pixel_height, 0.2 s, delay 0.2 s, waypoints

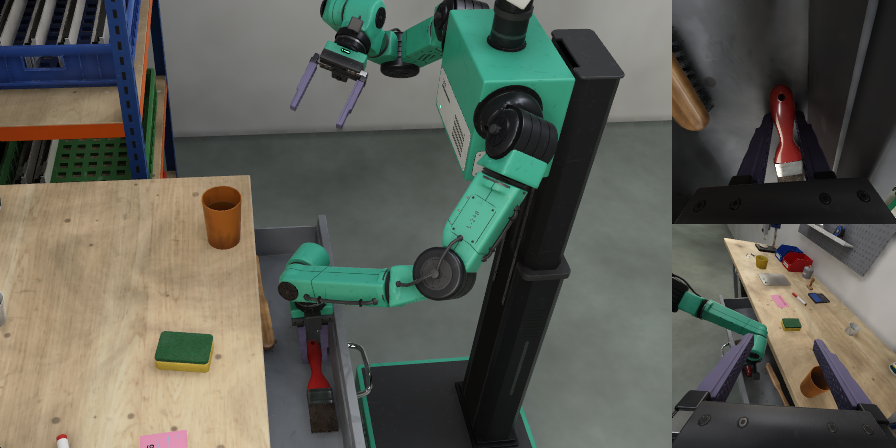R 7 846 1245, -38 44 -81, -93 -16 34, 80. L 18 1308 1051, 8 98 -16, 99 -6 13, 29. Camera 1323, 3 67 74, 100 -5 0

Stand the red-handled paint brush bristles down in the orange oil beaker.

R317111478500500500500 L311351020500500499472
